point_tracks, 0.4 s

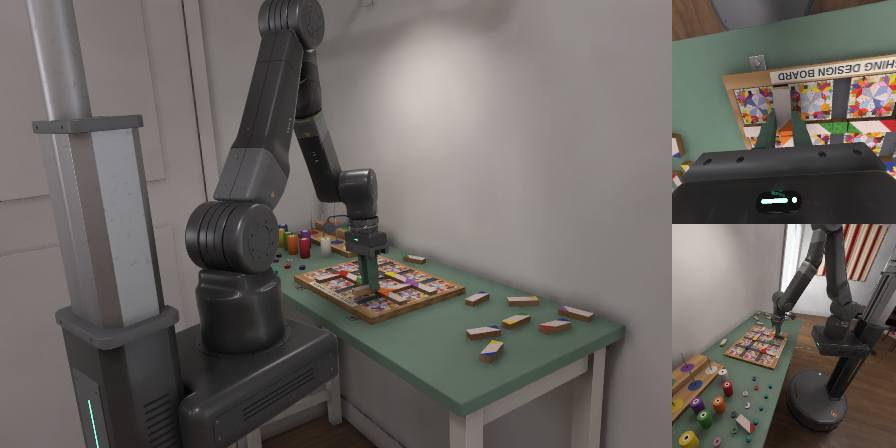R 78 135 1209, 11 98 15, -49 -8 87, 21. Base. Camera 478, -6 -97 -24
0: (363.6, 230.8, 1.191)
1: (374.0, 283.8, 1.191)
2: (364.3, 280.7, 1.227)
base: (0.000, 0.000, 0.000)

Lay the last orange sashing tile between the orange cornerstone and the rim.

0: (363.8, 231.8, 1.188)
1: (372.1, 284.1, 1.198)
2: (367.1, 282.7, 1.215)
